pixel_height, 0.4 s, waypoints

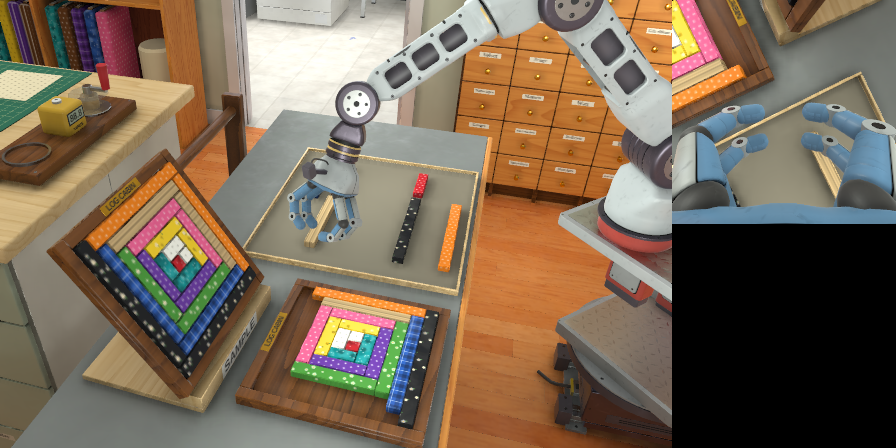R -25 686 937, -28 90 -32, -76 -1 65, 37, tips 18 -26 130, 18 26 131, -18 27 131, -18 -26 131. Base. Camera 758, 1 58 82, 100 -2 0

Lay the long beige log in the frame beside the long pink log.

R317209053500450499500t500500500i500500500m500500500r500500500
